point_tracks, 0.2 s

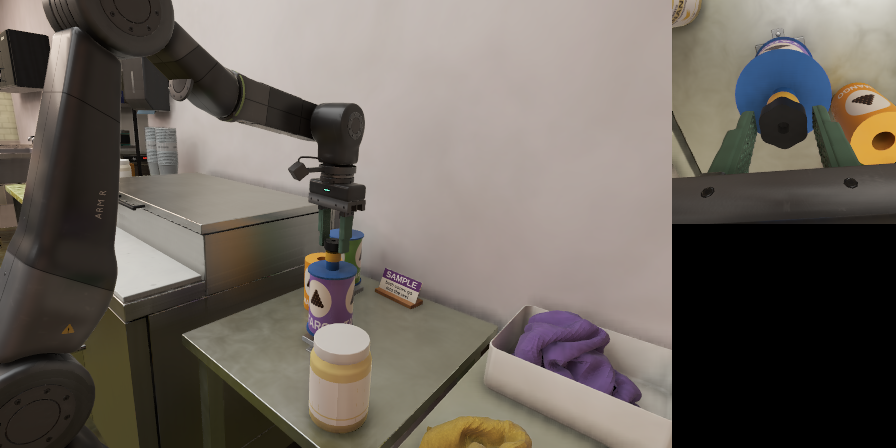R -4 37 726, -5 97 26, -68 -22 70, 46. Base. Camera 438, 4 -97 -26
0: (336.0, 180.9, 0.696)
1: (344.7, 246.4, 0.703)
2: (322.0, 237.7, 0.750)
base: (0.000, 0.000, 0.000)

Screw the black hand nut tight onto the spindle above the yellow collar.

0: (335.7, 180.7, 0.696)
1: (340.2, 244.6, 0.711)
2: (325.5, 239.0, 0.741)
